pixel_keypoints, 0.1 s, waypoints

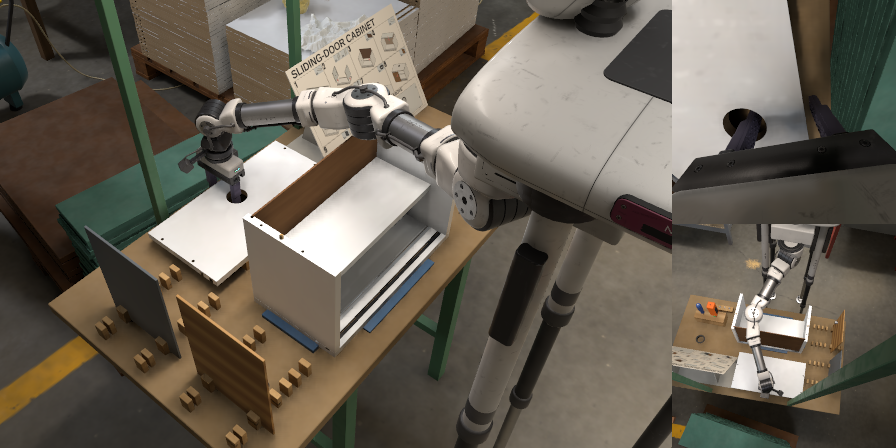R -268 -75 1570, -1 69 73, -78 -46 42, 67. Base. Camera 1114, 1 -69 -72

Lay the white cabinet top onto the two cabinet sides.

R383397501395459506382447495 B500500500
